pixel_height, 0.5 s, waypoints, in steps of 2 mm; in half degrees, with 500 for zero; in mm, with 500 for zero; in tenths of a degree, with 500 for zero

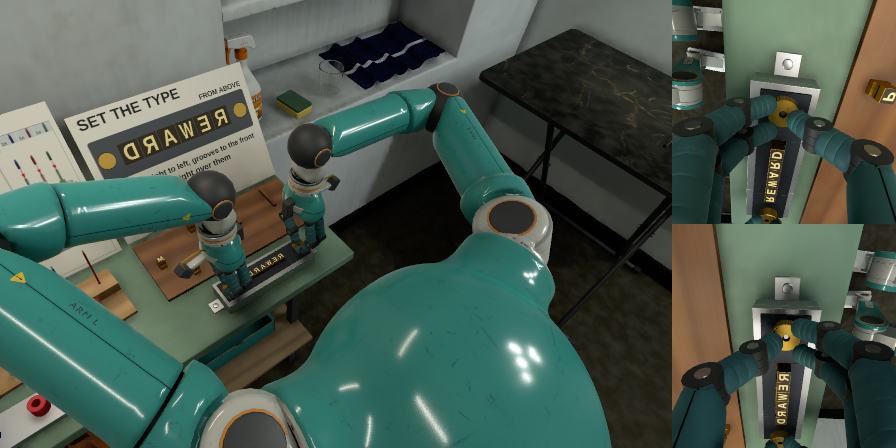R -1 722 564, -4 100 -3, 72 0 -70, 6, tips 0 -10 146, 12 14 147, -12 14 147. L -123 724 459, 3 100 3, -71 0 71, 7, tips 0 11 144, 12 -14 146, -12 -13 146. Base. Camera 1540, 8 76 64, 99 -10 0

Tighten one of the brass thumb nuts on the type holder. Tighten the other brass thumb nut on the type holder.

R299239408496634495494t500516491i500486495m500486494 L228282407504634504493t500494498i500507498m500506497 B500500500
